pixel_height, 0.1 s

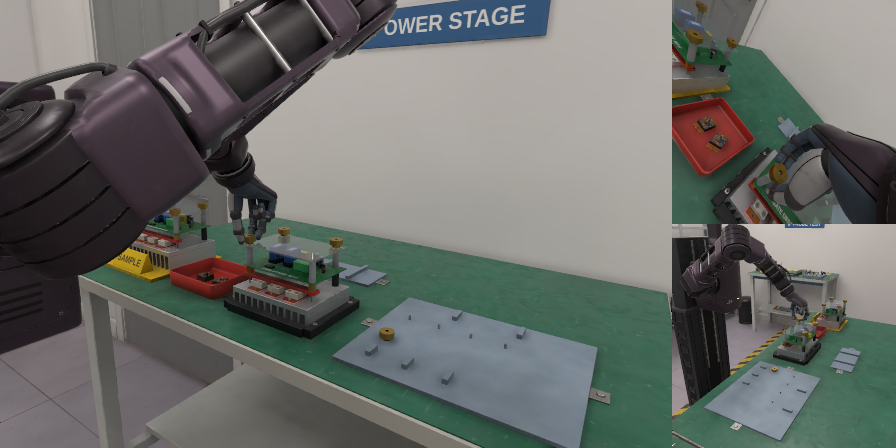R -144 198 710, 0 100 -1, 38 1 92, 24, tips 13 21 104, 19 57 105, 5 58 106, -8 34 50, -18 33 46. Base. Camera 324, 1 24 97, 100 -2 0

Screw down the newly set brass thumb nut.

R248234126500443501501t499500500i500501500m500500500r500499504l501500503 B500500500
